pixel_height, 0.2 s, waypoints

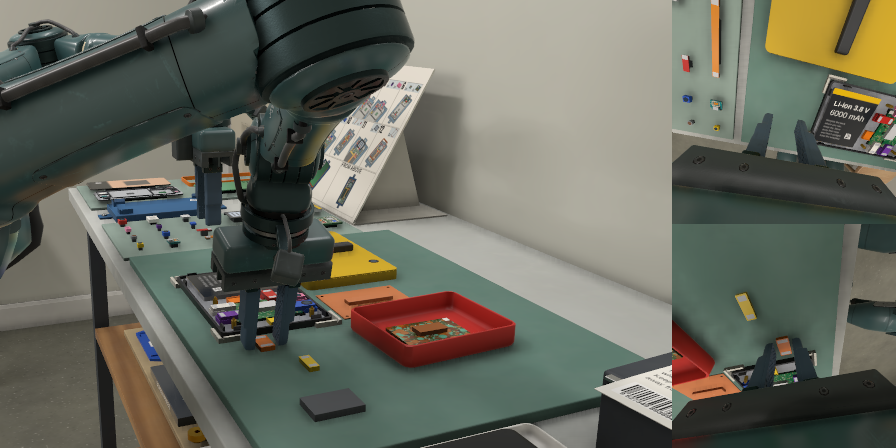R -69 314 758, -11 97 23, -91 0 -42, 24. L -171 256 1045, 0 100 0, 42 0 -91, 32. Base. Camera 341, 0 25 97, 100 -2 0

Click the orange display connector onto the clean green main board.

R264332027500500500476 L208212084499500500500 B500500500
